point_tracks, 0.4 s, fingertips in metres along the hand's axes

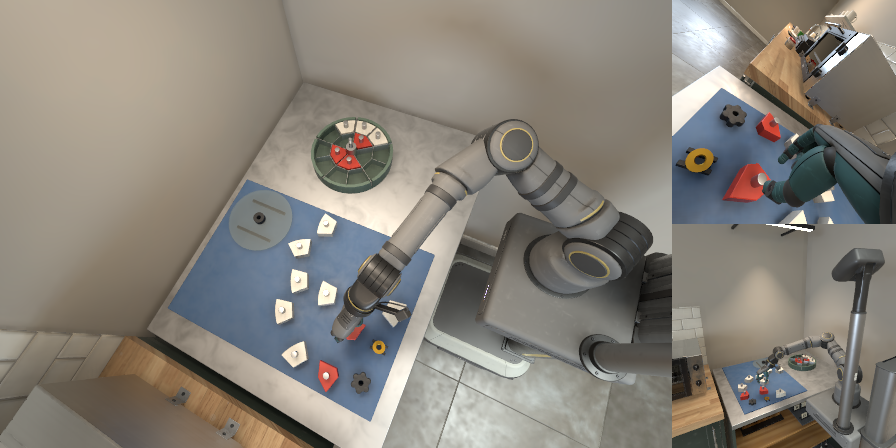R 29 237 732, 11 36 93, -74 65 -16, 16, tips 13 19 104, 13 59 105, 5 36 62. Base. Camera 855, -10 -36 -93
0: (343.0, 323.9, 0.621)
1: (353.3, 321.8, 0.735)
2: (341.8, 332.9, 0.729)
3 thumb: (0.013, 0.019, 0.104)
4 index: (0.013, 0.059, 0.105)
5 middle: (0.005, 0.036, 0.062)
base: (0.000, 0.000, 0.000)

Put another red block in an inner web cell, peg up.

0: (343.1, 324.1, 0.629)
1: (353.4, 322.1, 0.743)
2: (341.9, 333.1, 0.737)
